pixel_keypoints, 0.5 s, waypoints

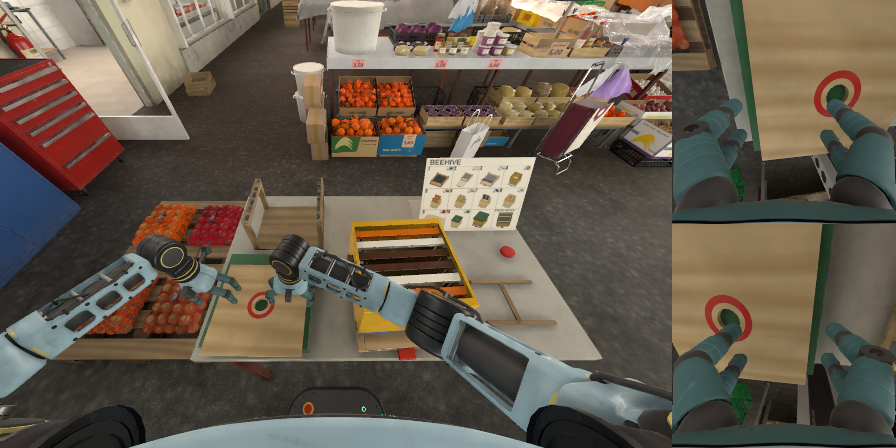R -126 204 637, -14 63 76, 99 10 10, 84, tips 19 -50 131, 19 50 131, -19 50 131, -19 -51 131. L -335 201 639, 14 64 76, 99 -7 -12, 85, tips 19 51 131, 19 -50 131, -19 -50 131, -19 50 131. Base. Head 0 50. Camera 1520, 0 -64 -77

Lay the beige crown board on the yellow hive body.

R455593590438615577474618577t500500500i500500500m500501499r500500500 L370590589410614577376616577t500500500i500500500m500500500r500500500 B500500500
